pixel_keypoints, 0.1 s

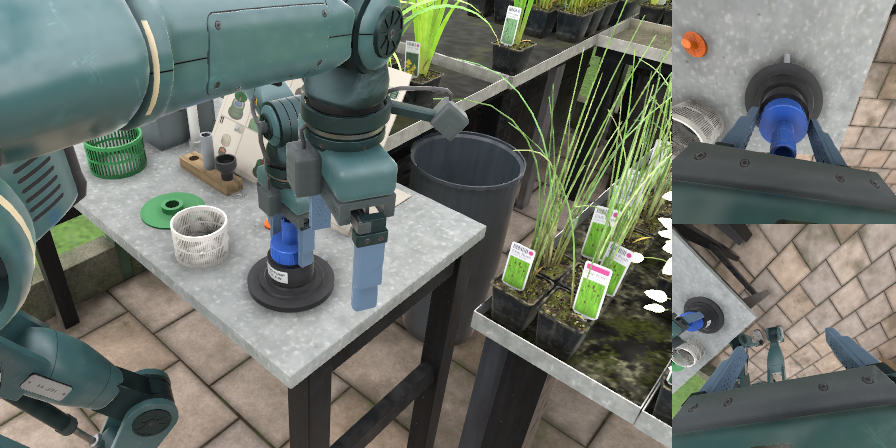R 4 27 532, -2 81 58, 33 56 -76, 110. L -70 32 896, -3 81 58, 60 48 -64, 68. Base. Camera 1409, 2 -81 -58

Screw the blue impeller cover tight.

R508366500 L452429499478541514429517485 B500500500
